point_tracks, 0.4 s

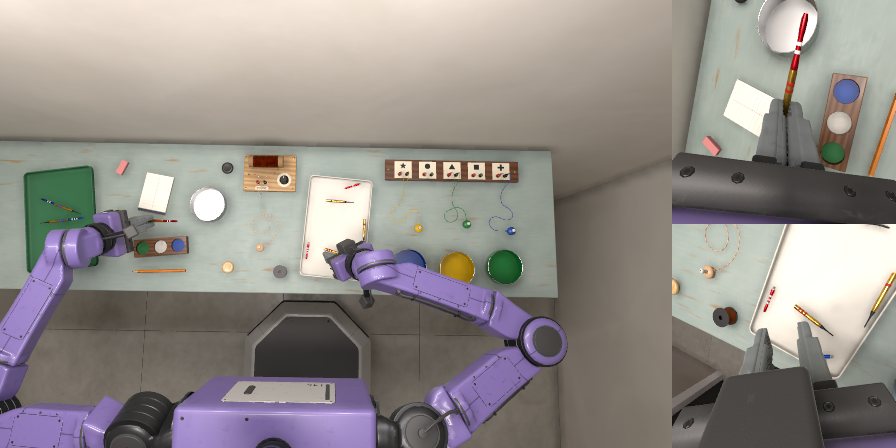R -3 72 1053, -41 -9 91, 84 -43 33, 28. L -455 -6 1053, 33 -27 90, 7 96 26, 6. Base. Camera 1169, 1 -13 -99
0: (356.2, 261.6, 0.944)
1: (325.2, 257.7, 1.045)
2: (342.0, 248.7, 1.061)
10: (104.5, 235.1, 0.945)
11: (146.0, 225.7, 1.057)
12: (144.0, 215.4, 1.050)
base: (0.000, 0.000, 0.000)

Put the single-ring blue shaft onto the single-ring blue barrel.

0: (356.0, 268.5, 0.956)
1: (339.7, 273.8, 1.070)
2: (346.5, 255.3, 1.075)
10: (54.2, 230.6, 0.944)
11: (96.5, 226.7, 1.061)
12: (95.3, 218.5, 1.059)
